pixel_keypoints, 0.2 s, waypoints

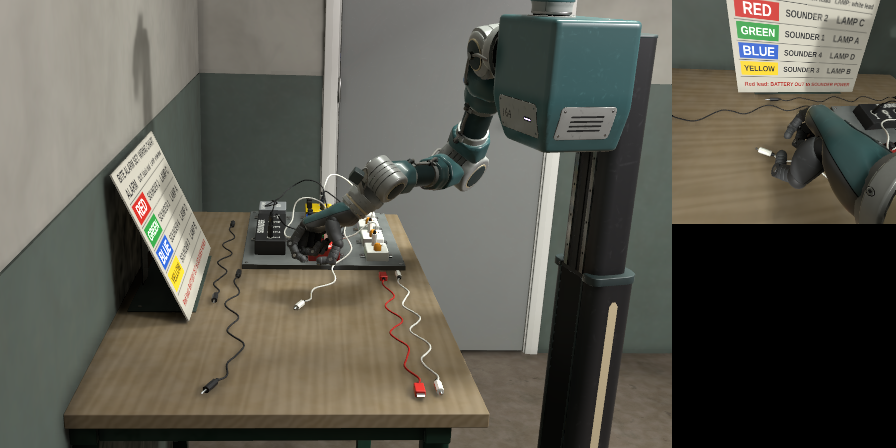R -49 81 1547, -21 96 -17, -92 -14 36, 11, tips 18 29 106, 17 66 108, 6 44 74, -10 40 66, -22 39 59. Base. Camera 591, 3 -96 -29

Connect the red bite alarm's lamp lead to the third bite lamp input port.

R487492505480582506469578504t500503499i501497498m500500499r500500499l500500499 B500500500
